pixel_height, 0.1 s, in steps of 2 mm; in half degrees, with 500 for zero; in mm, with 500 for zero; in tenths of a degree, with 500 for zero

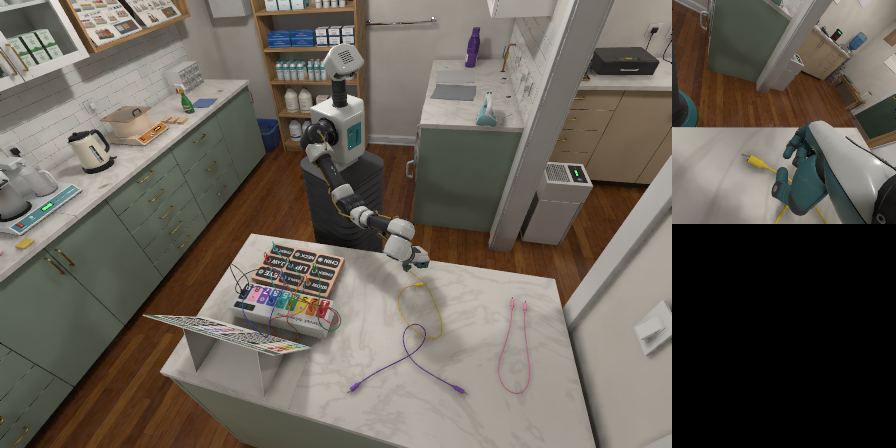R 204 978 783, 0 100 1, 82 0 57, 5, tips 18 32 106, 18 62 108, 7 43 74, -10 40 66, -21 39 59. Base. Camera 1898, -6 68 73, 100 9 0

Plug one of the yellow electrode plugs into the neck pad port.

R412266460500500499500t500499500i500500500m500500500r500500500l501501499 B500500500
